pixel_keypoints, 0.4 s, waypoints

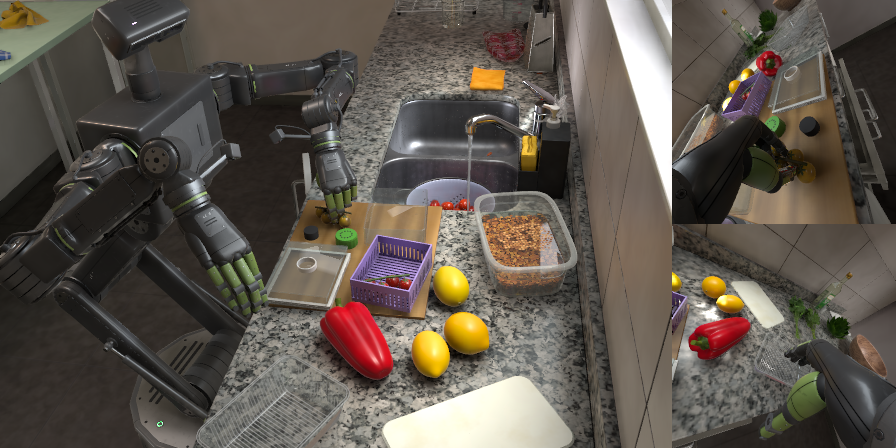R -154 94 1059, 9 81 58, 68 38 -63, 96, tips 15 -12 123, 21 106 124, 4 106 125, -13 107 122, -28 104 102. L -6 -19 1473, 10 85 52, -22 -49 84, 5, tips 15 -31 124, 16 -58 126, 7 -43 70, -10 -40 62, -21 -39 56. Base. Camera 859, -8 -81 -58

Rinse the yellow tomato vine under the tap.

R387495500 L490410499495480497497487501t501492498i501507498m500500497r500499497l500499498 B500500500
